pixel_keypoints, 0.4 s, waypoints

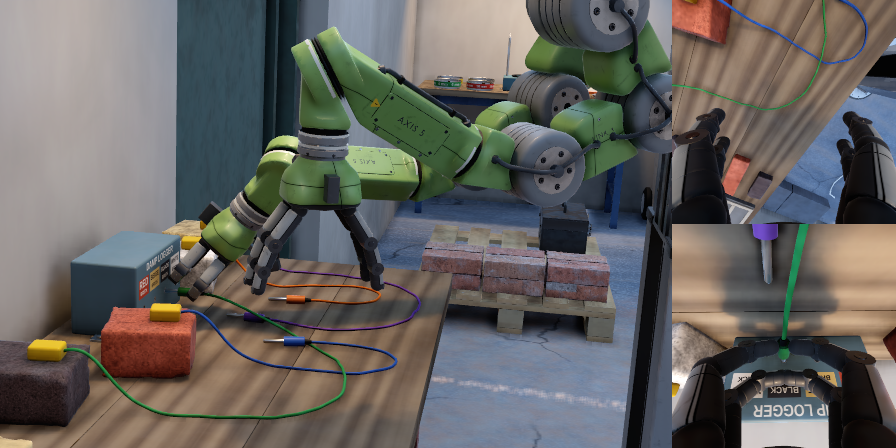R -234 98 1592, -65 72 27, -15 22 -96, 8, tips 19 -12 131, 18 12 131, -18 5 130, -18 -5 130. L -26 65 1252, -7 97 24, 95 -2 32, 126, tips 18 74 147, 18 -74 147, -18 -74 147, -18 74 147. Base. Camera 516, 4 -97 -23

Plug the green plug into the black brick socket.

R389509501343589499339595504t500518487i500473480m500474479r500526479 L484433500 B500500500
